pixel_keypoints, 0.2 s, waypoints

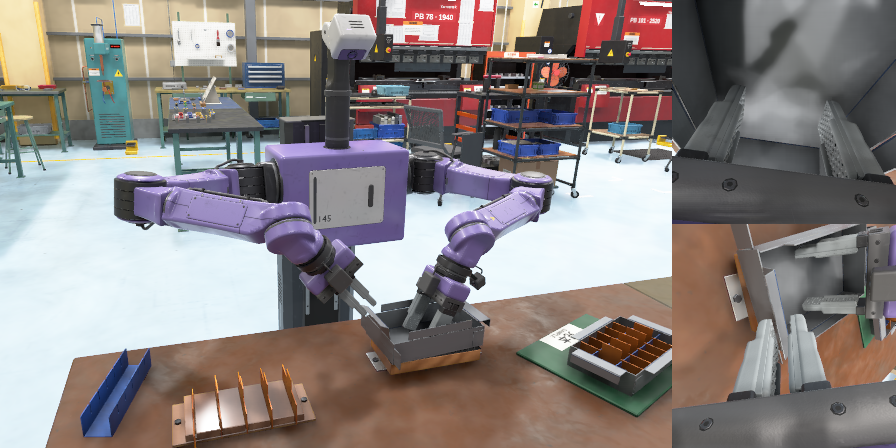R 50 142 924, 61 64 47, 71 -70 5, 13. L 163 208 993, -42 90 14, 36 30 -88, 62. Base. Camera 560, 2 -95 -32

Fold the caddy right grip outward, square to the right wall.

R517536512529625503545612509 L609588503594688502571653507 B500500500
